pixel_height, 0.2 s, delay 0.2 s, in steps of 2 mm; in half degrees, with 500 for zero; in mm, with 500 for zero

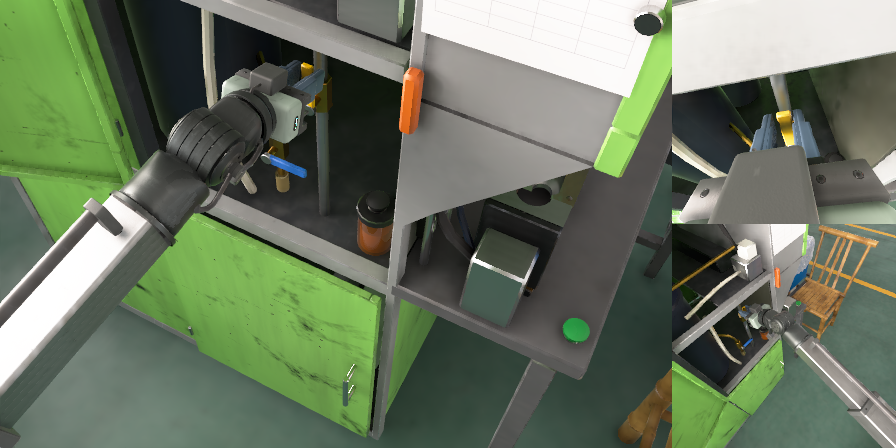R -44 695 710, 45 34 83, 88 0 -48, 24. Camera 1805, 0 82 57, 100 0 0

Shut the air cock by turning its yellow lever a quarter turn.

R304075555501500501476
